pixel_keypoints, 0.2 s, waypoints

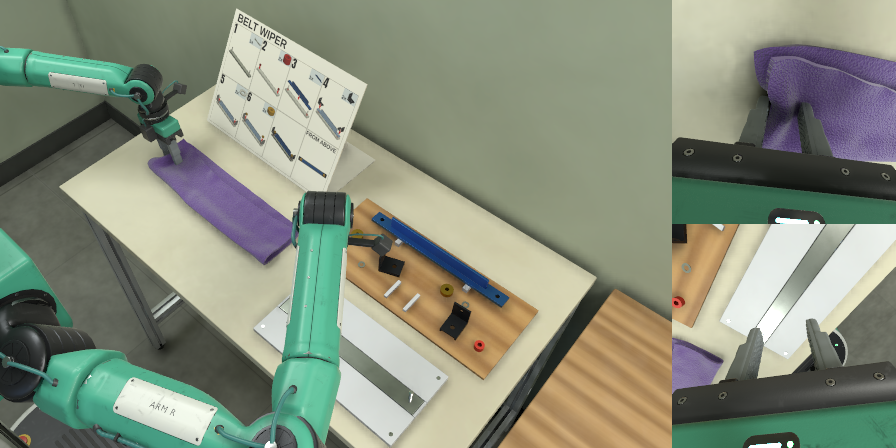R -10 115 1138, 3 62 78, 6 78 -62, 46. L -405 -169 1569, 13 70 71, 71 43 -56, 31. Base. Camera 1131, -1 -62 -79

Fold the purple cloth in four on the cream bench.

R491535500 L322340498343403499333394497 B500500500
